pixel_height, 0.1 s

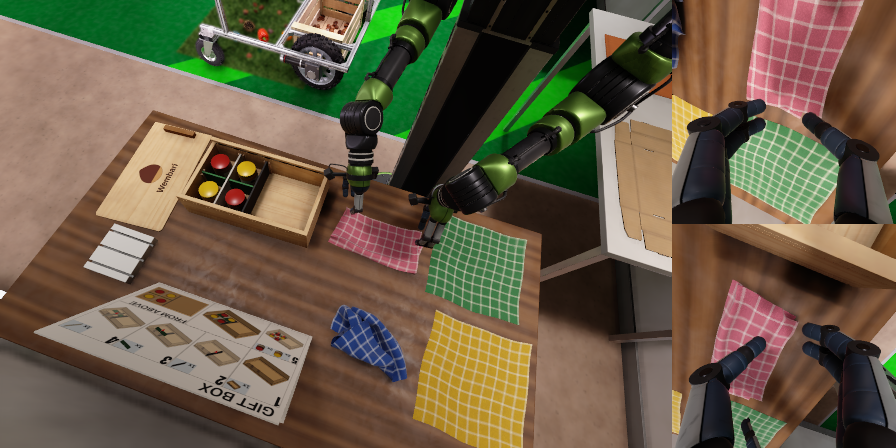R 94 731 404, -4 99 -10, -15 9 98, 40, tips 0 -29 145, 12 28 147, -12 28 146. L 284 731 312, -13 95 -28, 15 29 94, 40, tips 0 29 145, 12 -28 146, -12 -28 146. Base. Camera 813, 6 91 41, 100 -7 0

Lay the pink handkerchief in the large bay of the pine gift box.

R351201082500499500506t500495500i500505500m500505500 L421232082500499500506t500505500i500495500m500495500 B500500500
